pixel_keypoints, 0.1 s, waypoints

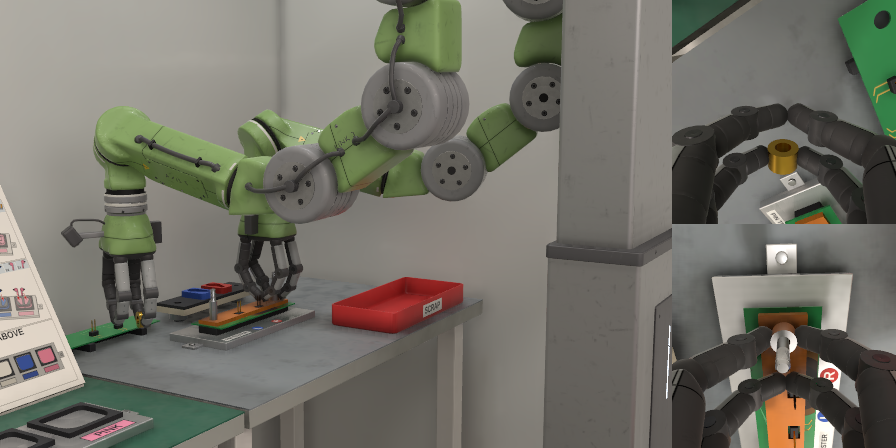R -112 112 1658, 0 99 15, 85 8 -52, 12, tips 18 -14 147, 18 14 146, -18 7 144, -18 -6 143. L -294 132 1440, 1 99 15, -45 -13 88, 0, tips 19 9 143, 18 -5 142, -18 -17 146, -18 16 146. Base. Camera 407, 0 -99 -15

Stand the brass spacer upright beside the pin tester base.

R431492499427598498437600501t500511496i501487495m500495498r500505498 L294510501297631502297636500t500500500i500501500m500513495r500487495 B500500500
